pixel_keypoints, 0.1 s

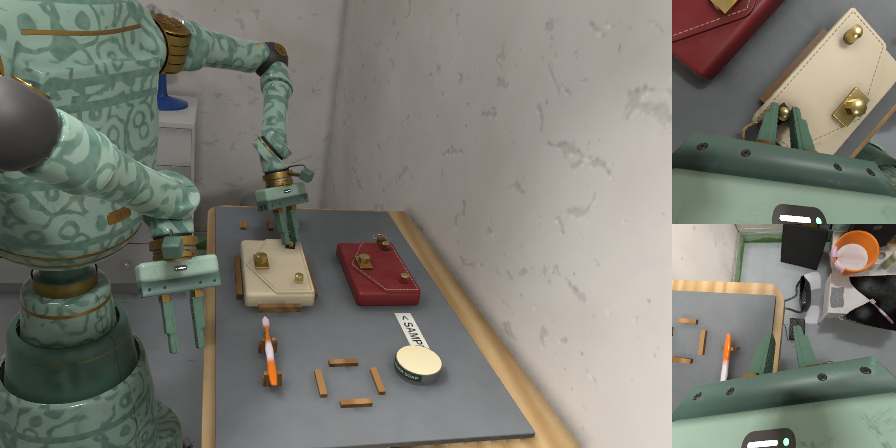R -216 171 796, 15 98 -8, -88 10 -47, 27. L -104 32 1253, 19 98 9, -75 20 -64, 17. Base. Camera 1396, 12 -90 -41

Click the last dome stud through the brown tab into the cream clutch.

R340552500 L443443500445523498461516503 B500500500
